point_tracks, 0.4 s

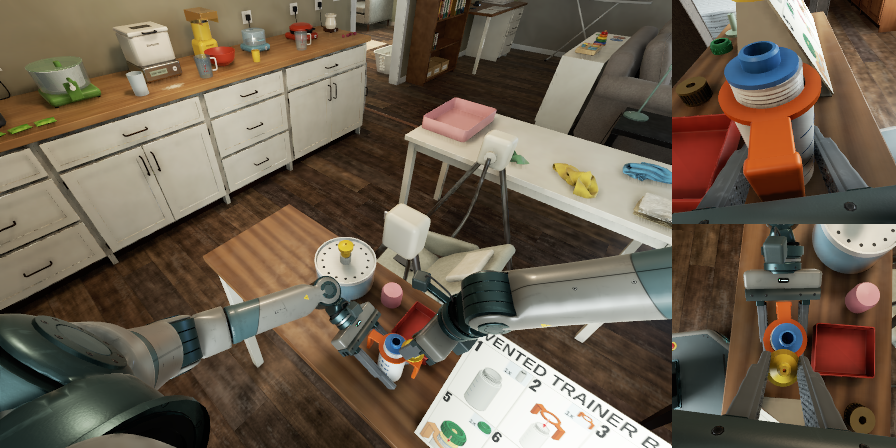R 156 247 654, -22 54 81, 73 -47 51, 33. L 146 354 774, 69 73 -1, -59 55 -59, 61. Base. Camera 805, 0 -74 -68
0: (440.6, 328.3, 0.556)
1: (403.8, 353.4, 0.640)
2: (419.7, 336.0, 0.667)
10: (361.6, 333.7, 0.776)
11: (387.5, 384.5, 0.750)
12: (403.8, 356.9, 0.798)
base: (0.000, 0.000, 0.000)

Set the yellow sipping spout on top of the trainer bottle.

0: (434.9, 324.8, 0.564)
1: (400.4, 348.8, 0.650)
2: (414.0, 334.2, 0.673)
10: (361.6, 333.7, 0.776)
11: (388.9, 382.3, 0.754)
12: (402.6, 358.9, 0.794)
